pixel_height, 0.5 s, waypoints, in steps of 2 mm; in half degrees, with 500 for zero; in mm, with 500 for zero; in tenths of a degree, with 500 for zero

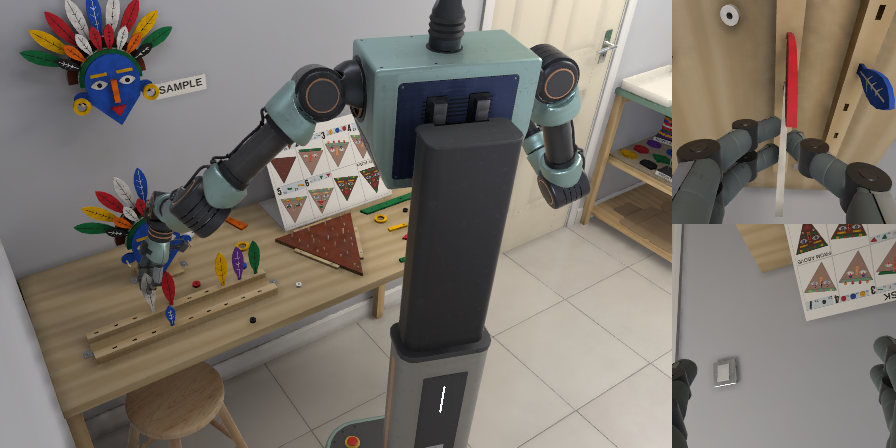R 339 753 1666, -35 60 71, -93 -12 -36, 126, tips 0 -75 146, 12 74 147, -12 74 147. L -469 1088 1227, -29 94 -18, 54 0 -84, 1, tips 0 8 146, 12 -9 147, -12 -9 147. Base. Camera 1979, 1 58 81, 100 -1 0

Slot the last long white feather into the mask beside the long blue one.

R451096613i500500500m500500500 L150244491497502507499t500479488i500516492m500516492 B500500500
